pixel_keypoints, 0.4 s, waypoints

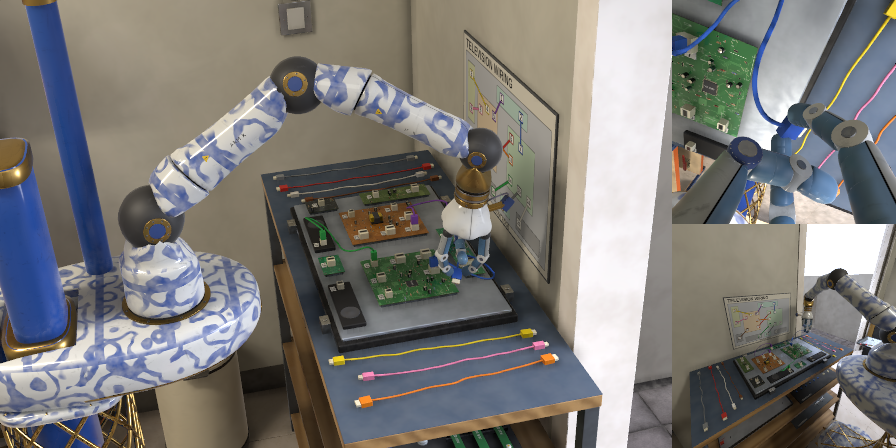R 224 77 1717, -7 80 60, 2 60 -80, 24, tips 0 29 102, 15 3 150, -15 6 150. Base. Camera 1053, -6 -87 -49

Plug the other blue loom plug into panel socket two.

R631480523616514535619534548t500500500i487499495m513497495 B500500500
